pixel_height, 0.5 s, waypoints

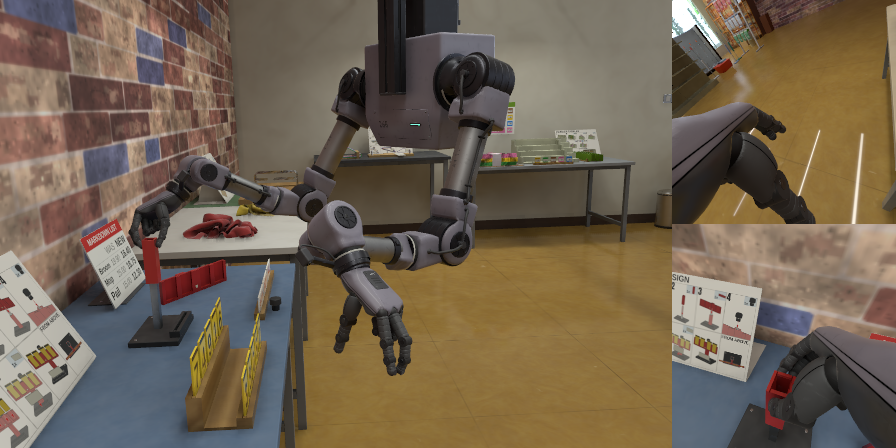R -469 315 1345, 2 88 -48, -100 0 -4, 25, tips 15 26 124, 22 66 125, 5 66 125, -12 42 56, -28 39 51. L 36 391 833, -12 98 -13, -74 0 67, 96, tips 15 12 123, 26 -105 124, 5 -106 125, -11 -40 66, -27 -38 59. Base. Camera 551, -1 21 98, 100 3 0

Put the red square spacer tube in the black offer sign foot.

R153281134500500500485t502516496i499491498m500492497r500500500l500500501 L366355160t500500500r500500500l500500500 B500500500
